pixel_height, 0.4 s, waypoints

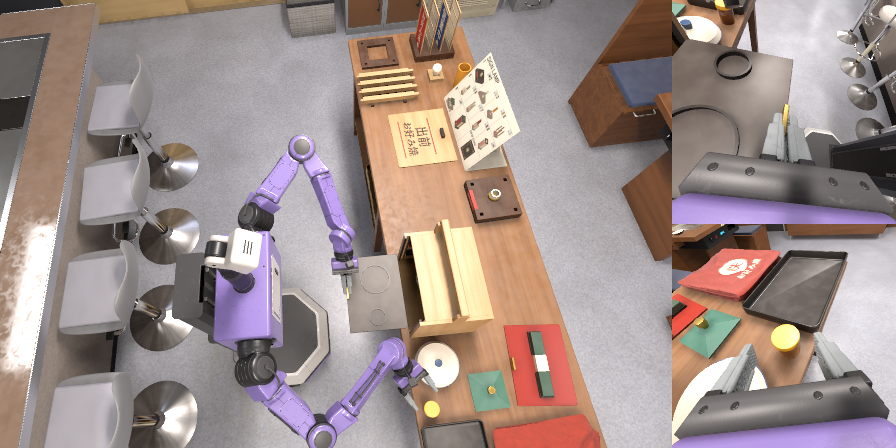R 239 1507 27, 53 55 -65, -78 1 -63, 80. L -15 1469 388, 7 64 -76, -100 0 -9, 8. Base. Camera 1602, -4 91 41, 100 4 0

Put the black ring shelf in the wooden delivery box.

R423396095 L373286134499499498492 B500500500
